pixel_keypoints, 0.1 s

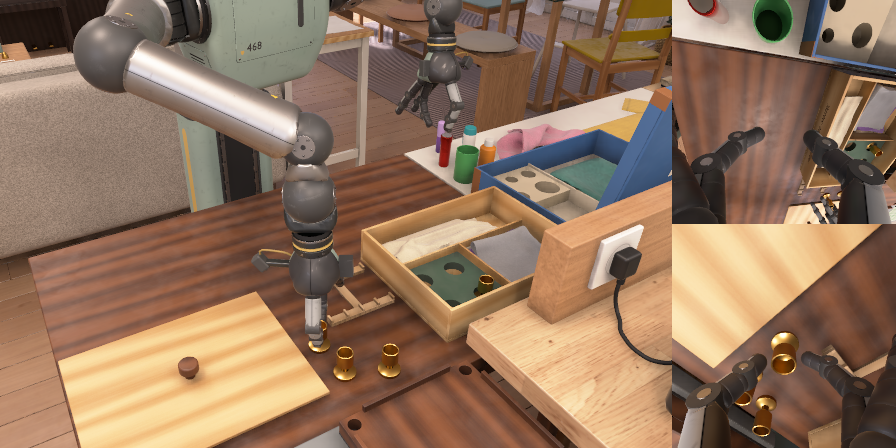R -26 161 953, 5 86 51, 11 -51 85, 35, tips 0 -27 145, 23 102 129, 0 26 146, -23 103 129. L 219 -219 1290, 2 93 37, 57 29 -77, 40, tips 0 30 145, 23 -102 129, 0 -28 147, -23 -103 129. Base. Camera 1505, 0 -84 -55

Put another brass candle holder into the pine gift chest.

R478559501480667503485636499t500500500i500500500m500500500r500500500 L603261500611350498590343502t500500500i500500501m500500500r500499500 B500500500
